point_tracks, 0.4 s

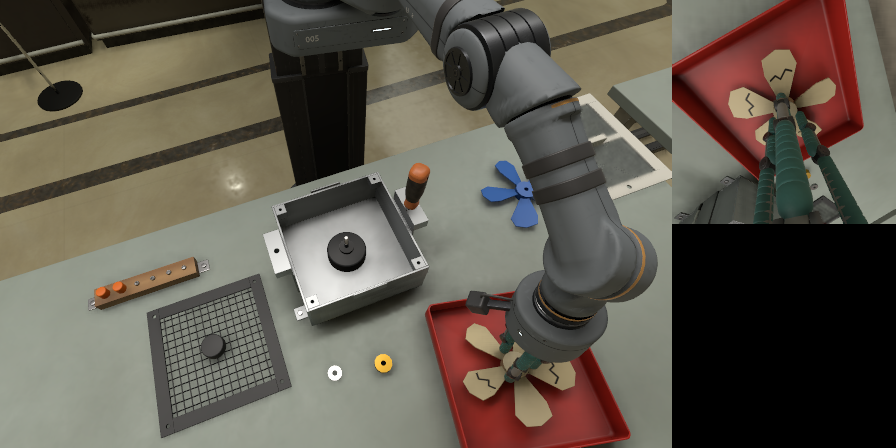R 289 219 607, 11 62 78, 41 68 -60, 37. Base. Camera 687, -4 -50 -86
0: (539.8, 329.8, 0.514)
1: (504.2, 344.5, 0.624)
2: (529.1, 376.5, 0.590)
base: (0.000, 0.000, 0.000)

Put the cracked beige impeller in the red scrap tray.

0: (538.7, 330.1, 0.517)
1: (499.8, 340.0, 0.633)
2: (532.5, 382.1, 0.588)
